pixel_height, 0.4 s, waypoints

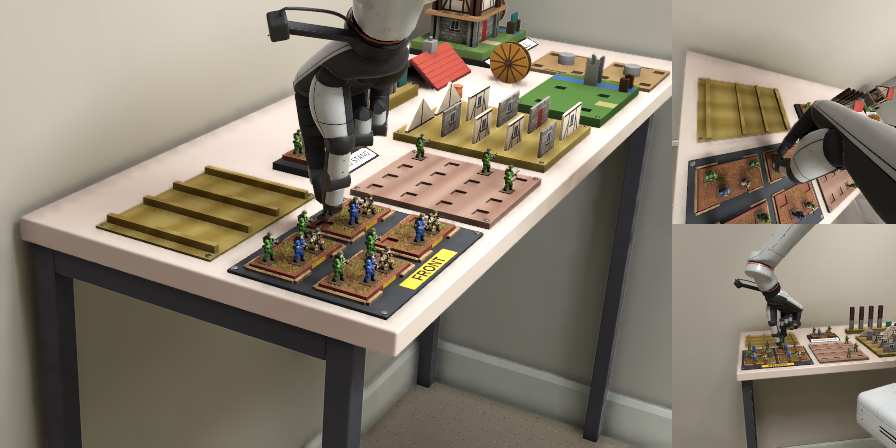R 13 451 1134, 4 100 -6, -32 7 94, 0, tips 22 52 177, 23 80 178, 9 63 98, -14 59 86, -31 57 78. Camera 501, 2 40 92, 100 -5 0

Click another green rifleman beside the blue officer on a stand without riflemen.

R327194043500500500500t500504500i501497500m500500500r500500500l501500501
